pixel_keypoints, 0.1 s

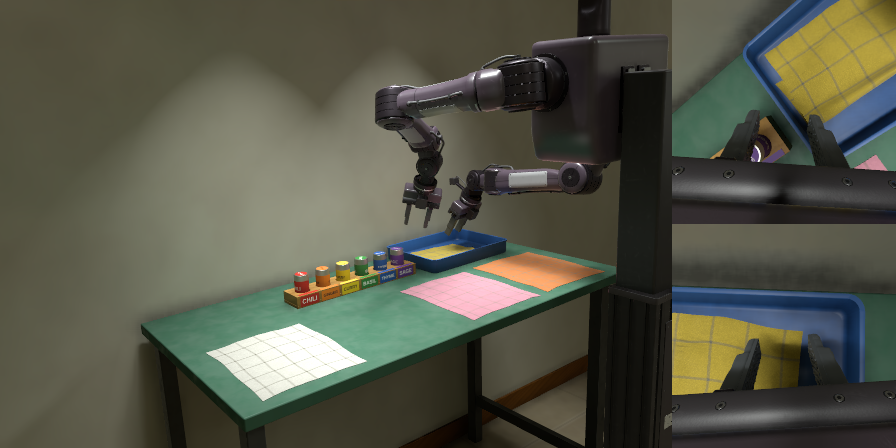R 402 19 2101, -29 76 58, 74 -21 64, 47. L 247 -7 1890, -11 81 58, 98 18 -7, 48. Base. Camera 1412, -6 -97 -23

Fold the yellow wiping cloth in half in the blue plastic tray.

R629468501609512500621506500 L585451510587501513567497510 B500500500
